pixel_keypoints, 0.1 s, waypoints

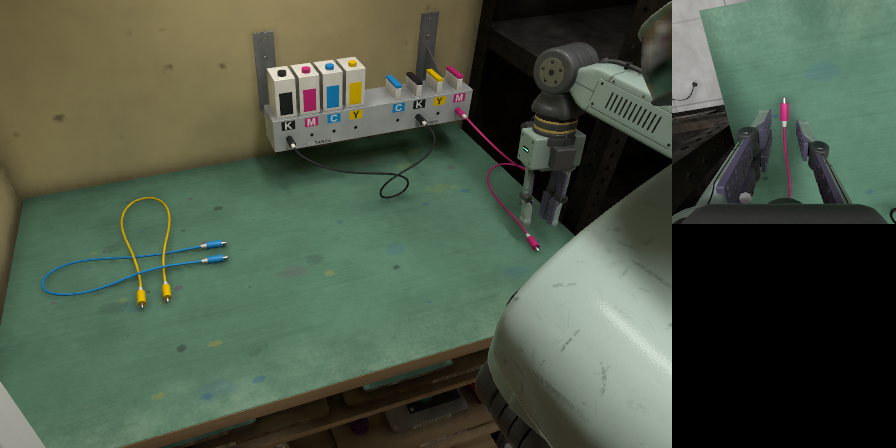R 347 -20 913, 2 86 51, -99 10 -12, 29. Base. Camera 628, 0 -77 -63

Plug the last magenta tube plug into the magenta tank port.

R709399513710491513684496513 B500500500
